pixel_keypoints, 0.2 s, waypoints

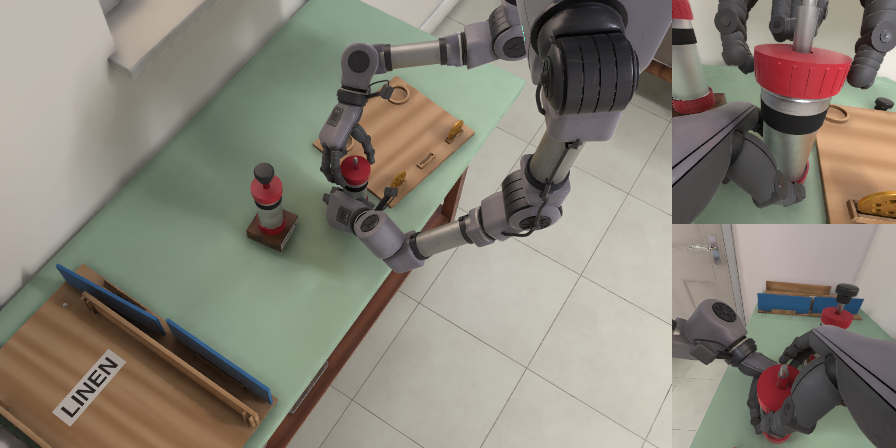R 40 -114 1542, 33 77 55, -77 55 -32, 68, tips 14 5 125, 24 88 126, 5 88 125, -11 40 66, -27 38 59. L 41 -53 1652, 25 -13 96, 93 33 -19, 54, tips 15 -12 125, 23 -80 125, 5 -82 125, -12 -43 56, -28 -40 51. Base. Camera 1419, -1 -50 -86

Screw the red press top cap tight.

R488366487520394503514440496t501504500i500495500m500494500r500500500l500500499 L487452511525478496511449503t503471495i499515497m500514498r500500500l500500500 B500501500
